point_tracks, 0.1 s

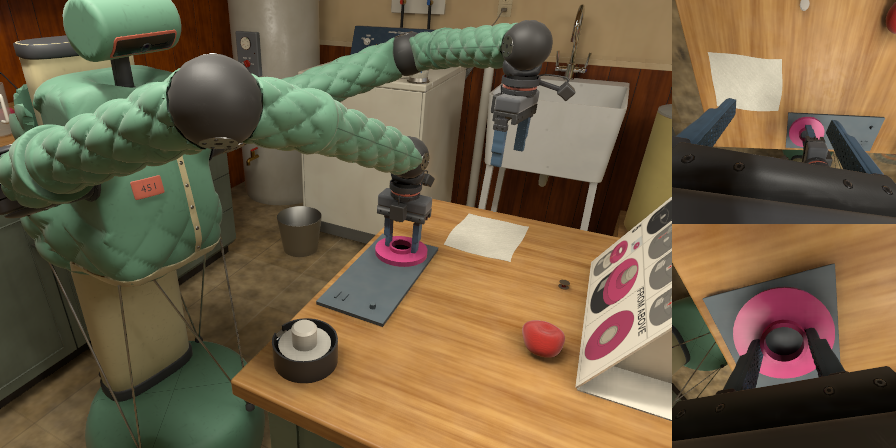R 151 45 1125, 0 89 46, 87 23 -44, 53. L 354 -147 1008, 0 89 46, -63 36 -69, 110. Camera 1375, 0 -89 -46
0: (404.1, 194.7, 1.069)
1: (386.2, 238.8, 1.140)
2: (415.7, 246.5, 1.109)
10: (517.6, 92.3, 0.953)
11: (494.7, 159.9, 0.964)
12: (519.3, 143.5, 1.053)

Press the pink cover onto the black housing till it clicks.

0: (403.6, 194.4, 1.070)
1: (387.9, 239.2, 1.138)
2: (413.6, 245.8, 1.110)
10: (517.5, 92.3, 0.953)
11: (494.7, 160.0, 0.964)
12: (519.3, 143.4, 1.053)
